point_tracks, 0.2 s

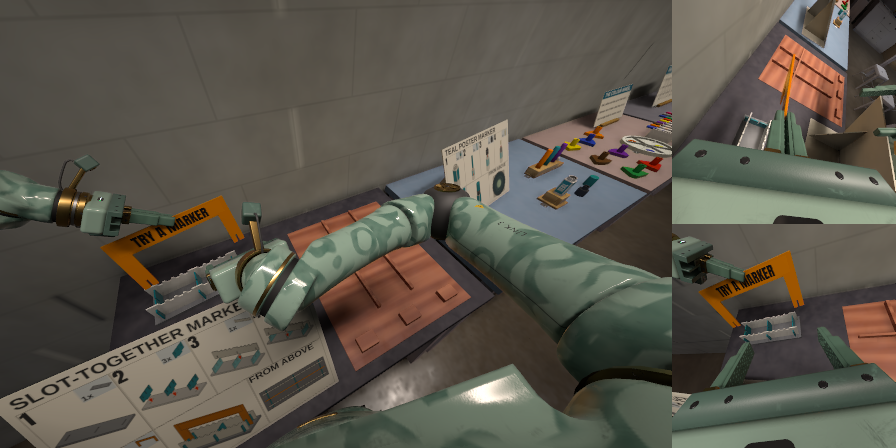R -181 64 422, -57 -3 82, 76 -38 52, 90. L -372 -9 496, 71 14 68, 60 38 -70, 3. Base. Camera 630, 0 -69 -73
0: (257.3, 269.7, 0.324)
1: (208.0, 271.5, 0.393)
2: (265.7, 244.6, 0.450)
10: (86.9, 208.9, 0.413)
11: (167.2, 220.8, 0.488)
12: (166.5, 217.1, 0.504)
base: (0.000, 0.000, 0.000)

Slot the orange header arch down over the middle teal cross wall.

0: (265.0, 274.7, 0.338)
1: (220.0, 278.3, 0.413)
2: (274.7, 252.8, 0.468)
10: (85.9, 223.1, 0.423)
11: (164.3, 233.1, 0.503)
12: (163.6, 228.4, 0.516)
